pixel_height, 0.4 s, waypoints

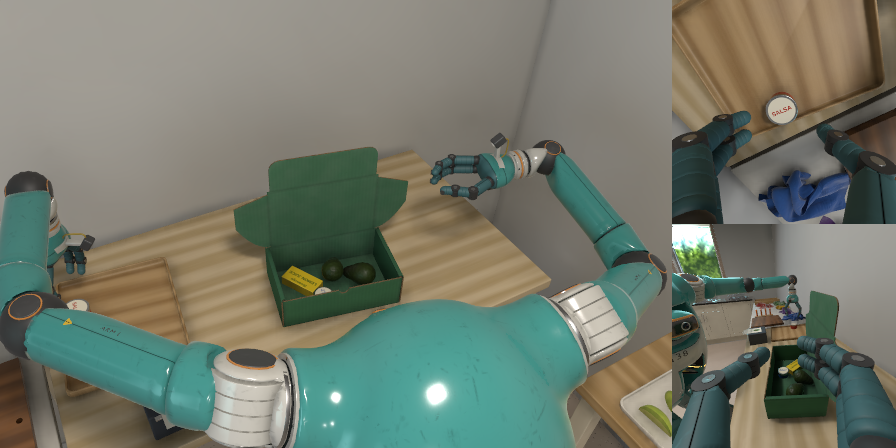R 234 755 966, -96 8 -28, -28 1 96, 30, tips 0 -24 145, 12 22 146, -12 23 147. L -508 909 813, 0 100 0, -7 0 -100, 72, tips 0 45 145, 12 -44 146, -12 -44 147. Base. Camera 1028, 2 67 74, 100 -3 0

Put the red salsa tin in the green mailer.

R441182271501499500501t500500501i500500500m500500500 L072304053500500500494t500499500i500501500m500501499 B500500500
